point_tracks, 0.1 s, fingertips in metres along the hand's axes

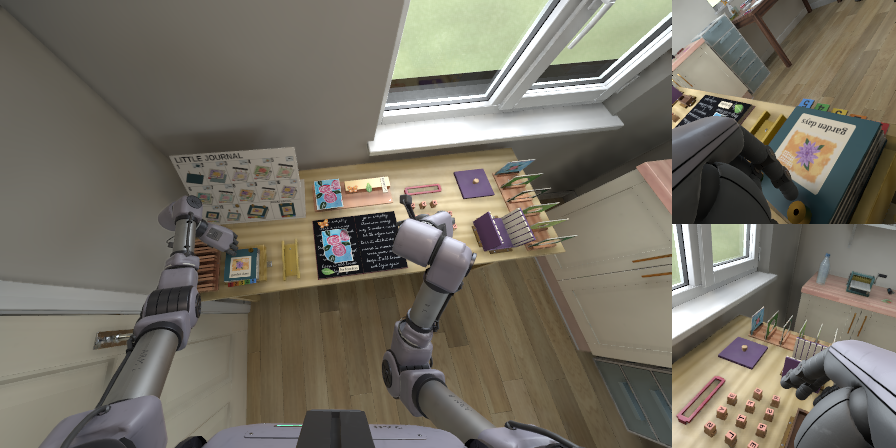R 234 -10 618, -8 -6 100, 98 -16 7, 96, tips 15 -12 123, 26 105 124, 5 106 125, -16 106 122, -40 102 103. L -405 99 854, -1 37 93, -93 -34 13, 13, tips 15 -27 125, 22 -66 126, 5 -43 74, -11 -40 66, -27 -38 59. Base. Camera 1722, 0 -37 -93
0: (444.5, 221.7, 0.498)
1: (399.7, 222.8, 0.614)
2: (440.0, 216.1, 0.622)
3 thumb: (0.015, -0.012, 0.123)
4 index: (0.026, 0.105, 0.124)
5 middle: (0.005, 0.106, 0.125)
6 ring: (-0.016, 0.106, 0.122)
7 little: (-0.040, 0.102, 0.103)
10: (213.3, 239.3, 0.743)
11: (225.2, 247.5, 0.856)
12: (232.6, 250.5, 0.852)
13 thumb: (0.015, -0.027, 0.125)
14 index: (0.022, -0.066, 0.126)
15 middle: (0.005, -0.043, 0.074)
16 ring: (-0.011, -0.040, 0.066)
17 little: (-0.027, -0.038, 0.059)
base: (0.000, 0.000, 0.000)

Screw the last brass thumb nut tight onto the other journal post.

0: (444.4, 221.9, 0.498)
1: (399.7, 223.0, 0.614)
2: (440.1, 216.2, 0.622)
10: (212.3, 239.8, 0.742)
11: (224.1, 249.6, 0.853)
12: (232.7, 248.8, 0.854)
16 ring: (-0.012, -0.040, 0.065)
